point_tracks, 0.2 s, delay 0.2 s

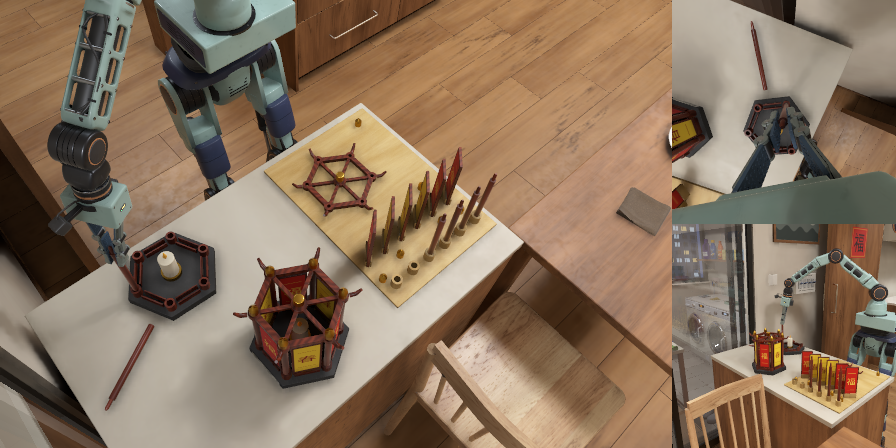R -432 60 1104, -8 65 75, -97 -22 9, 13. Base. Camera 1190, 4 -52 -85
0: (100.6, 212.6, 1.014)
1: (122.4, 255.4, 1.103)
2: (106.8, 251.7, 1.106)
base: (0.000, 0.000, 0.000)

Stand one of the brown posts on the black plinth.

0: (104.3, 218.9, 1.033)
1: (124.4, 260.2, 1.122)
2: (111.3, 257.0, 1.124)
